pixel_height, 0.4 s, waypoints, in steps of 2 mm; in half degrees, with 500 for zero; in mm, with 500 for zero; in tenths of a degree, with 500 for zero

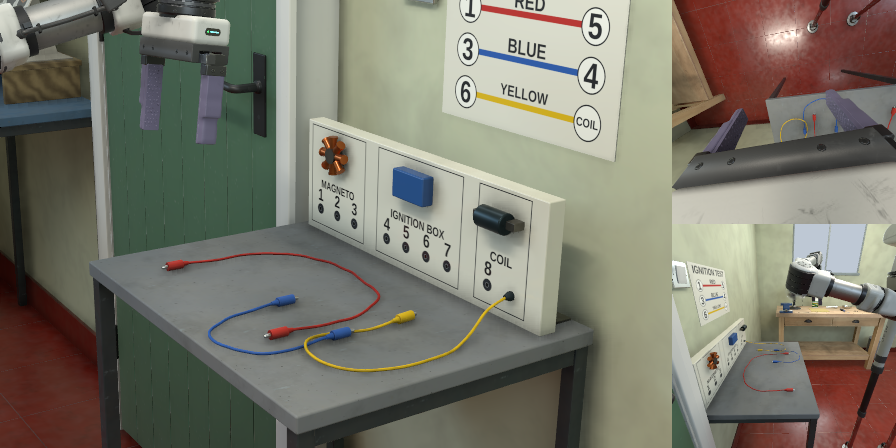R -171 279 1214, -9 99 -14, -63 6 78, 110. Base. Camera 1405, 1 31 95, 100 -2 0

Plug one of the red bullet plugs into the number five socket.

R241152538490503518449 B499500500
